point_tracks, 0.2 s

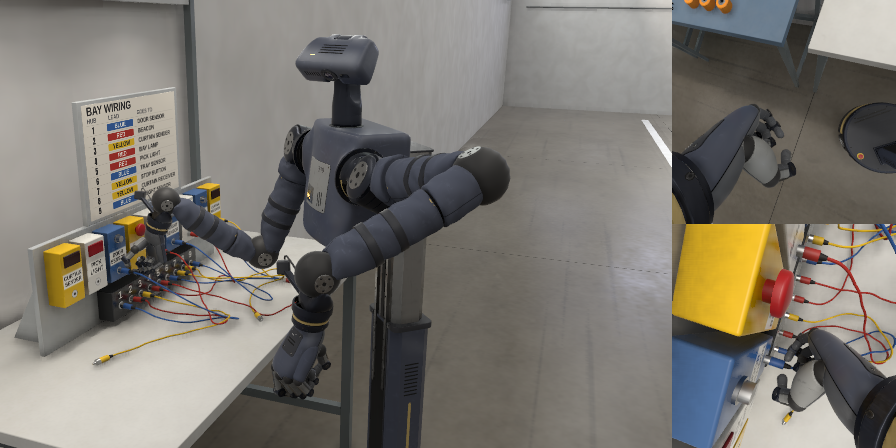R -555 127 1792, -64 72 -27, 24 52 82, 11, tips 17 28 106, 17 66 108, 7 43 69, -10 41 59, -22 40 54. L -43 274 1146, 37 70 61, 75 -61 26, 10, tips 17 -29 107, 17 -65 108, 7 -43 74, -10 -40 66, -21 -39 59. Base. Camera 803, 2 -96 -29
0: (159.3, 238.0, 1.824)
1: (124.4, 267.8, 1.779)
2: (130.2, 273.2, 1.805)
3: (0.017, 0.028, 0.106)
4: (0.017, 0.066, 0.108)
5: (0.007, 0.043, 0.069)
6: (-0.010, 0.041, 0.059)
7: (-0.022, 0.040, 0.054)
10: (280.4, 341.6, 1.072)
11: (316.5, 377.4, 1.149)
12: (303.0, 389.4, 1.142)
13: (0.017, -0.029, 0.107)
14: (0.017, -0.065, 0.108)
15: (0.007, -0.043, 0.074)
16: (-0.010, -0.040, 0.066)
17: (-0.021, -0.039, 0.059)
base: (0.000, 0.000, 0.000)

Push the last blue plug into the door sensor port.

0: (157.6, 233.4, 1.805)
1: (123.7, 264.7, 1.758)
2: (129.1, 269.8, 1.784)
4: (0.018, 0.066, 0.108)
5: (0.007, 0.043, 0.074)
6: (-0.010, 0.041, 0.063)
7: (-0.021, 0.038, 0.057)
10: (280.2, 341.4, 1.072)
11: (316.3, 377.2, 1.149)
12: (302.8, 389.2, 1.142)
13: (0.017, -0.028, 0.106)
15: (0.007, -0.044, 0.073)
17: (-0.021, -0.040, 0.059)
